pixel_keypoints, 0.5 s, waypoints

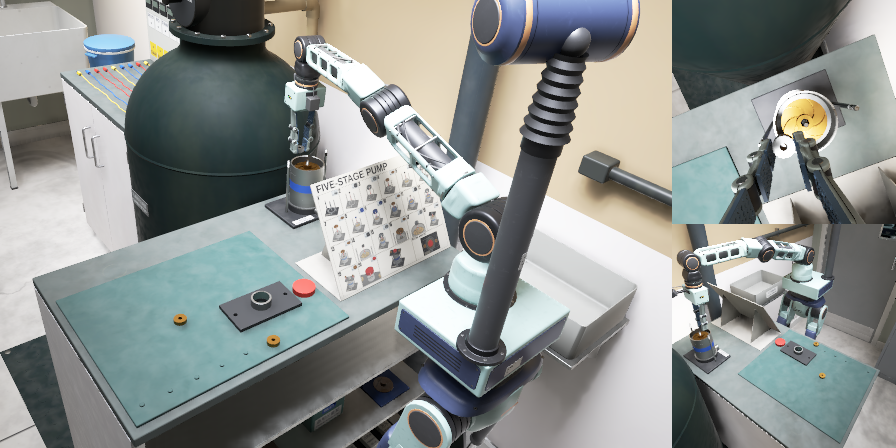R -102 -227 1687, -13 80 59, 83 -24 50, 26. Base. Camera 974, 8 -83 -55

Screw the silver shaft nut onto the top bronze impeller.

R467323500458382501468378498 B501465500
